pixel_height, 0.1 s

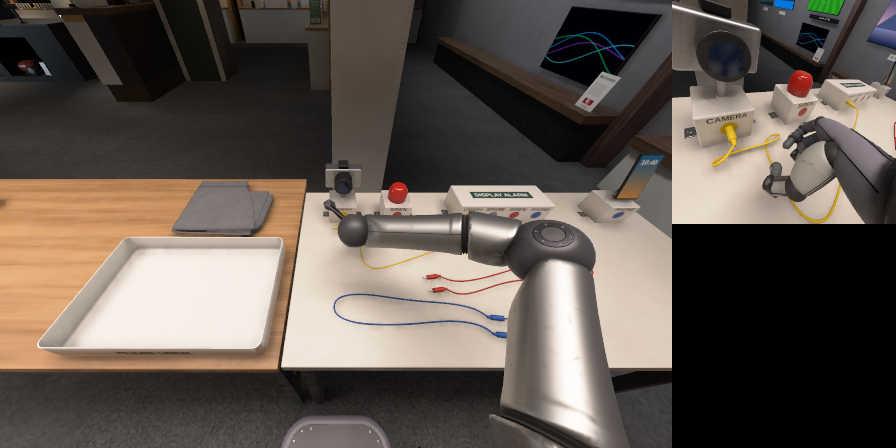R 58 496 457, -30 86 42, 83 2 56, 14, tips 14 21 91, 14 58 91, 5 37 62, -9 34 55. Base. Head 0 46. Camera 570, 0 72 69, 100 0 0

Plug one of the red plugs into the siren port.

R362236074501475502501t500499500i500500500m500500500r500500500 B500500500
